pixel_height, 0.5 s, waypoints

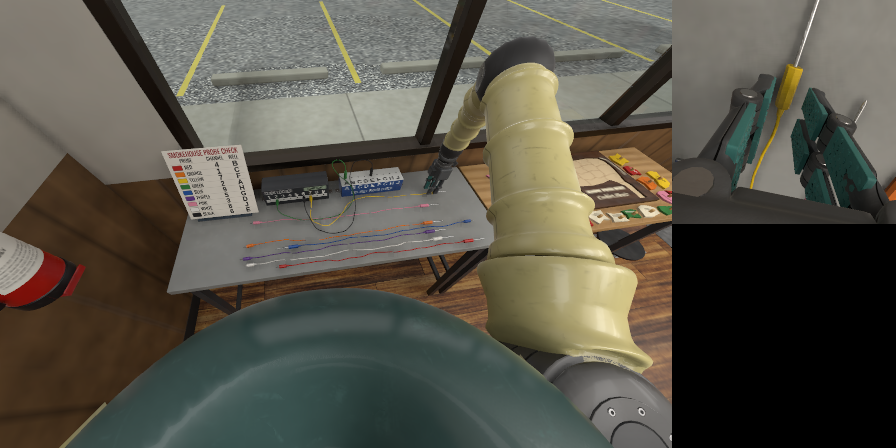R 457 785 753, -1 100 0, 14 0 -99, 27. Base. Head -6 55. Camera 826, 0 82 57, 100 0 0

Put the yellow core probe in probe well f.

R428191016500501500500 B500500500 E499500
